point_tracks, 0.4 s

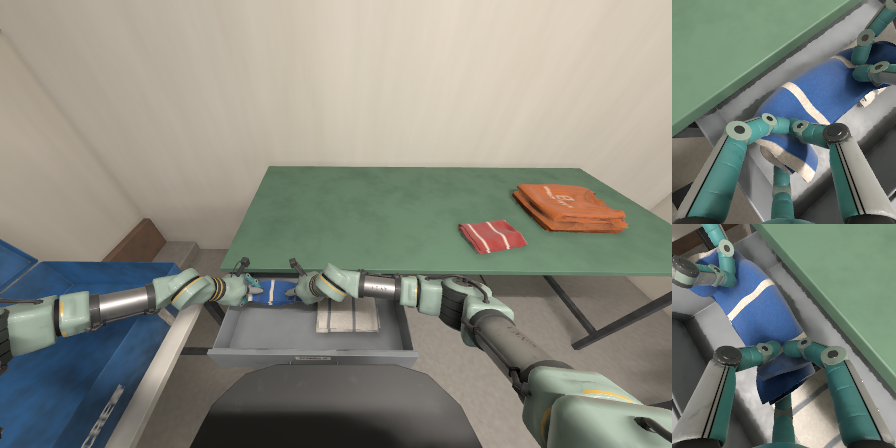R -123 216 730, -51 32 80, 83 -8 56, 7, tips 0 -13 144, 10 3 143, -11 5 144. L -256 215 731, 39 27 88, 92 -6 -39, 5, tips 0 9 144, 6 4 139, -10 -10 145. Base. Head 0 42. Camera 1463, 0 -74 -67
0: (312.9, 285.8, 0.634)
1: (293.3, 290.4, 0.723)
2: (300.9, 288.4, 0.738)
3: (0.000, -0.013, 0.144)
4: (0.010, 0.003, 0.143)
5: (-0.011, 0.005, 0.144)
10: (226.4, 288.5, 0.625)
11: (259.6, 289.2, 0.726)
12: (253.6, 288.8, 0.736)
13: (0.000, 0.009, 0.144)
14: (0.006, 0.004, 0.139)
15: (-0.010, -0.010, 0.145)
base: (0.000, 0.000, 0.000)
head: (0.001, 0.733)

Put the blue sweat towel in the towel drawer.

0: (314.8, 286.2, 0.678)
1: (293.4, 290.8, 0.762)
2: (305.7, 287.6, 0.787)
3: (0.000, 0.014, 0.126)
4: (-0.021, -0.012, 0.115)
5: (0.022, -0.013, 0.115)
10: (233.2, 288.9, 0.669)
11: (266.1, 289.1, 0.766)
12: (255.1, 288.5, 0.784)
13: (0.000, -0.017, 0.125)
14: (-0.021, 0.012, 0.117)
15: (0.022, 0.013, 0.115)
